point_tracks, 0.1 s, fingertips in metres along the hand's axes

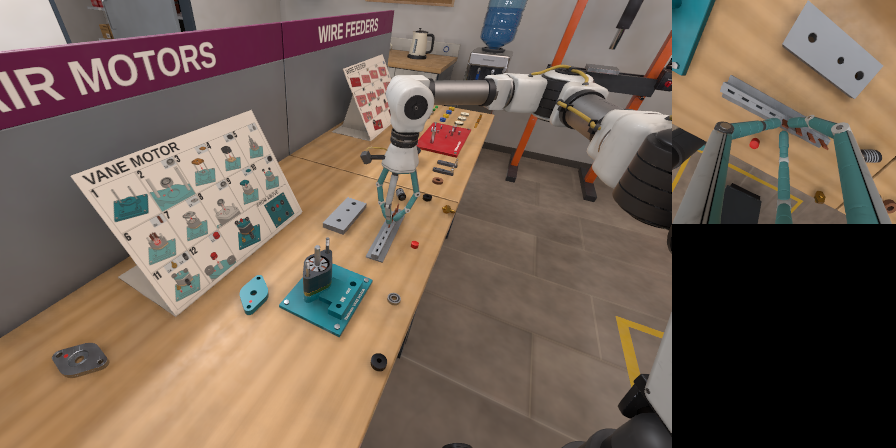R 142 -17 813, -3 79 61, 41 -54 73, 13, tips 0 -13 199, 11 7 199, -11 6 199. Base. Camera 1377, 4 -79 -61
0: (396.8, 175.4, 0.740)
1: (387.9, 219.7, 0.801)
2: (391.5, 213.1, 0.825)
3 thumb: (0.000, -0.013, 0.199)
4 index: (0.011, 0.007, 0.199)
5 middle: (-0.011, 0.006, 0.199)
base: (0.000, 0.000, 0.000)

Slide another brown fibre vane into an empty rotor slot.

0: (396.2, 177.3, 0.743)
1: (387.8, 220.5, 0.807)
2: (390.5, 215.4, 0.825)
3 thumb: (0.000, -0.008, 0.199)
4 index: (0.008, 0.005, 0.199)
5 middle: (-0.008, 0.004, 0.199)
